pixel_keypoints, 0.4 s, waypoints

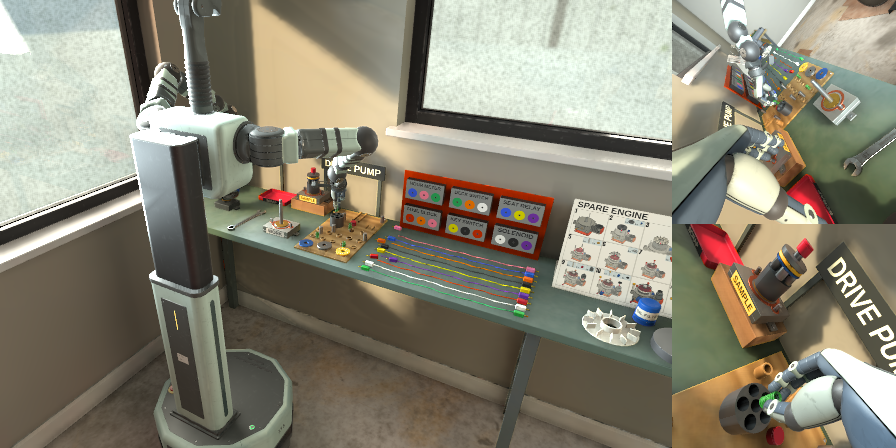R 2 -74 1812, -2 89 45, 14 -45 88, 7, tips 13 30 104, 20 49 106, 5 50 106, -8 34 53. L -362 -276 1891, -2 89 46, -92 -19 34, 81, tips 13 10 103, 18 -89 104, 3 -89 105, -11 -90 102. Base. Camera 1638, 2 -89 -46

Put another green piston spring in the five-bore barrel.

R498432510497474513497472507t500504499i500498499m500498499r500500500 L412359500 B500500500
